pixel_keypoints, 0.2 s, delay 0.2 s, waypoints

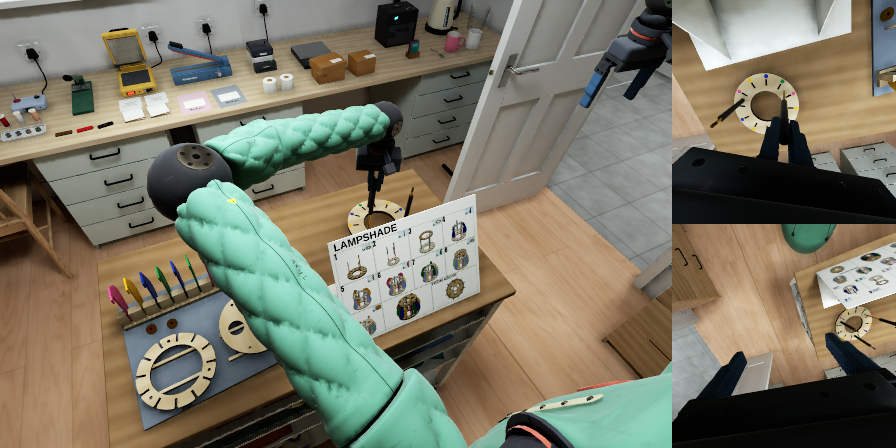R 585 -272 831, -3 65 76, -95 21 -23, 110. L 105 -104 1060, -3 65 76, -100 -4 0, 12. Base. Camera 970, 3 -65 -76

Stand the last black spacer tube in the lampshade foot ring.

R805225500793303500746316500 L539423556530470551539469551 B500500500
